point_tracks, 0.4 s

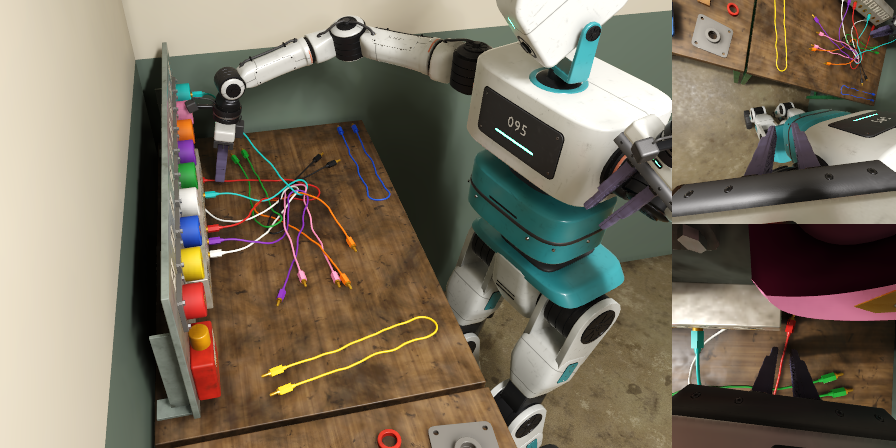R -299 -131 1567, -20 75 62, -10 -65 75, 22. L 422 -20 963, -23 47 85, -48 -82 32, 28. Base. Camera 953, 0 -76 -65
0: (223.4, 133.1, 1.492)
1: (218.9, 177.3, 1.551)
2: (219.7, 167.7, 1.583)
10: (651.6, 169.2, 0.860)
11: (591.2, 198.2, 0.970)
12: (610.2, 222.9, 0.955)
base: (0.000, 0.000, 0.000)

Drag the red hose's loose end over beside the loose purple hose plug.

0: (223.3, 137.7, 1.501)
1: (218.7, 181.4, 1.560)
2: (219.8, 171.7, 1.592)
10: (651.7, 169.1, 0.860)
11: (591.2, 198.1, 0.970)
12: (610.3, 222.9, 0.955)
